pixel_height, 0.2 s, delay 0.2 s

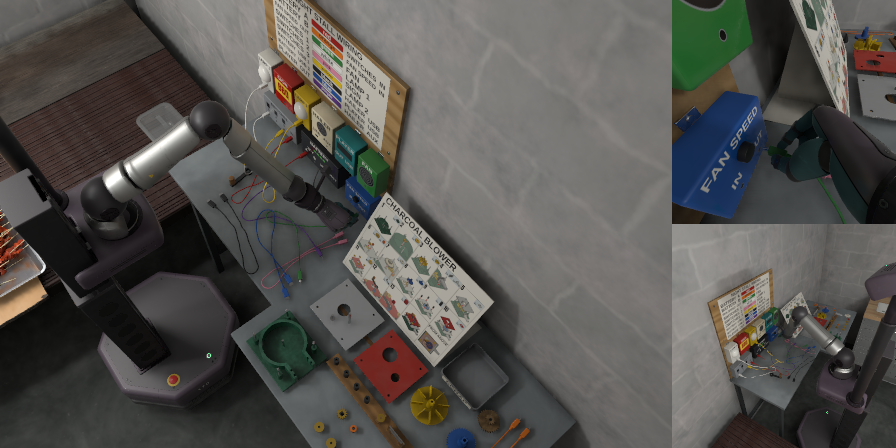R 74 1580 936, 49 78 38, 61 -1 -79, 0, tips 17 36 124, 16 58 125, 7 45 63, -10 43 55, -22 42 51. Base. Camera 1634, 1 87 50, 100 -1 0

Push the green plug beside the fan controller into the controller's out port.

R353214052500497501499t501512496i502489496m500500500r500500500l501499501
